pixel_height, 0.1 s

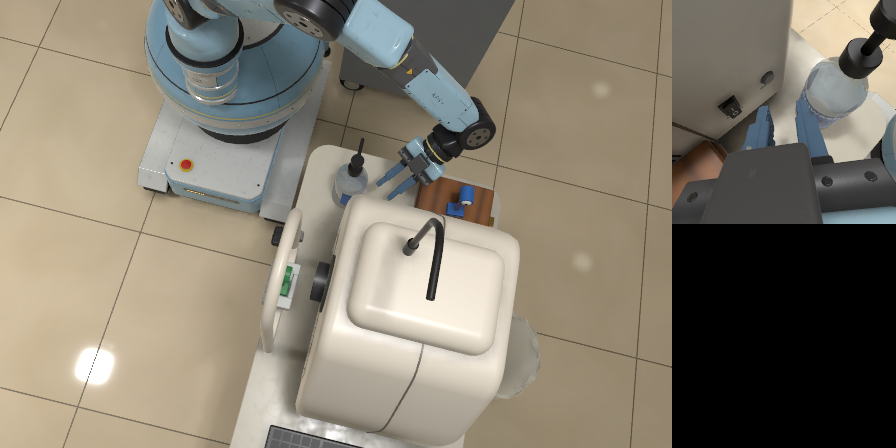R 231 1234 494, -66 64 -40, -65 -20 74, 26. Camera 1355, 9 95 31, 100 -9 0

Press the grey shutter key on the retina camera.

R401168155500500500535
